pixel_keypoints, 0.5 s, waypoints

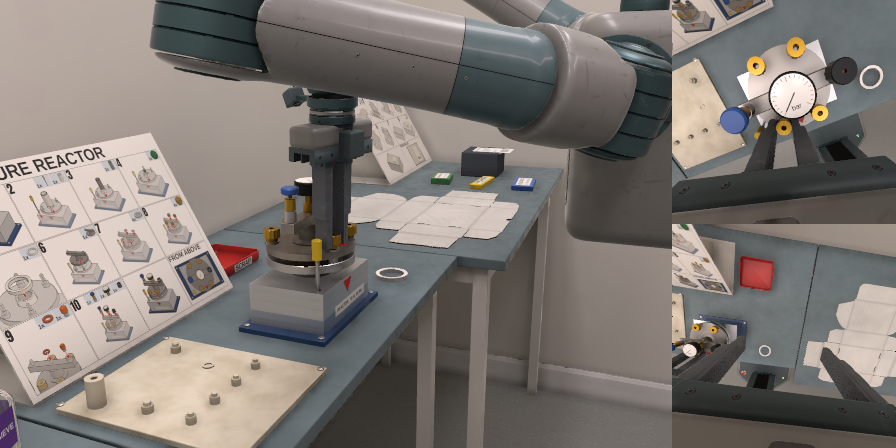R -28 -291 1229, 2 96 27, 41 -25 87, 128. L -6 19 968, -1 96 29, 63 -22 75, 25. Base. Camera 414, -2 -96 -27

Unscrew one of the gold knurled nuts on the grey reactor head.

R482160500 L494396498491516491499521509 B500500500
